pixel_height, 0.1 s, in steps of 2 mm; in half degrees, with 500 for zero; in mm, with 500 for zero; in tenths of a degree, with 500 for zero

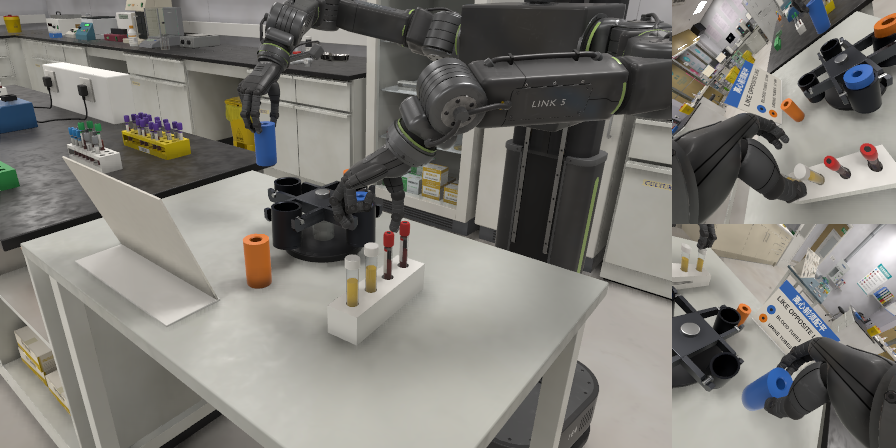R -142 240 1004, 0 100 0, -56 0 -83, 35, tips 13 15 105, 20 63 106, 6 63 105, -9 35 47, -18 35 43. L 43 291 652, 0 100 1, 95 0 -33, 53, tips 12 -6 104, 20 -72 105, 6 -72 105, -8 -34 55, -17 -32 50. Base. Camera 1241, -1 41 91, 100 1 0

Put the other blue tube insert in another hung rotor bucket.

R281126504499500500485t501509498i499495499m500495499r500501500l500500500 L370225473499500500499t500500500i500500500m500500500l500500499 B500500500
